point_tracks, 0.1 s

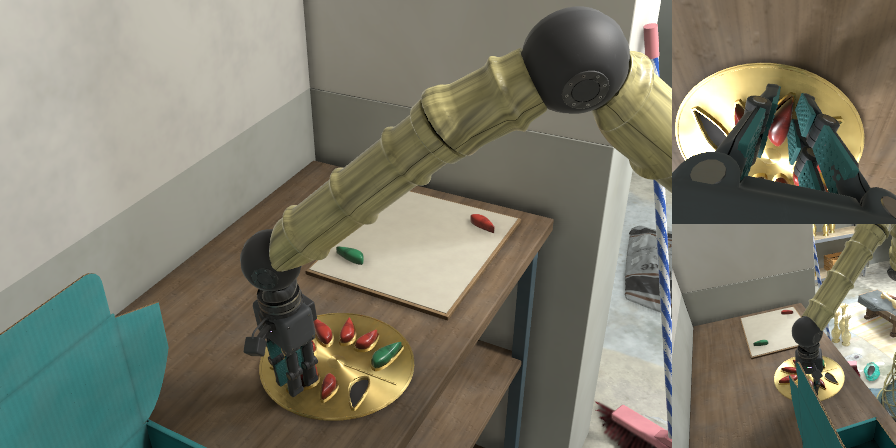R -63 236 1236, 12 81 58, -65 -38 66, 21. Camera 896, -6 -84 -54
0: (282.8, 317.1, 1.167)
1: (302.8, 379.9, 1.223)
2: (286.9, 366.8, 1.250)

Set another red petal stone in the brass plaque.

0: (282.1, 318.6, 1.167)
1: (300.2, 380.3, 1.226)
2: (288.0, 370.2, 1.247)
